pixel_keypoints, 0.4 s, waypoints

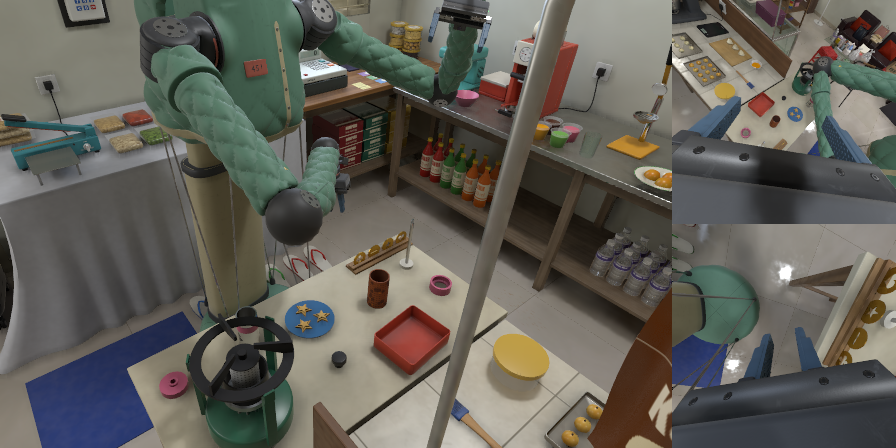R 1 -53 1513, 16 80 58, 93 8 -36, 30. L 292 -446 1119, -30 90 -33, -95 -27 15, 110. Camera 956, 2 -81 -59

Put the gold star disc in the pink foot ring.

R524453453525492466538499457 L628172499592218500644235499
